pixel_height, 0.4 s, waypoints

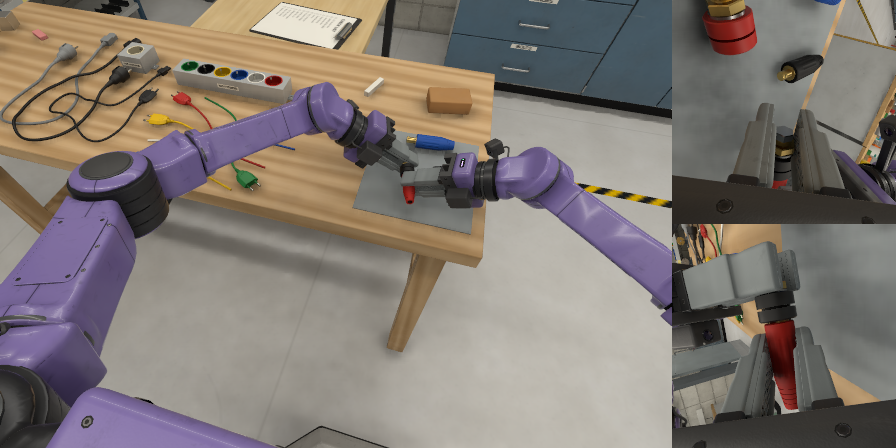R 141 518 464, -80 47 37, 50 87 -3, 20. L 140 522 522, 82 57 -4, 57 -82 -2, 18. Camera 576, 0 81 58, 100 0 0

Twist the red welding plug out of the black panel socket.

R408184058496498426480 L406162054500499499482
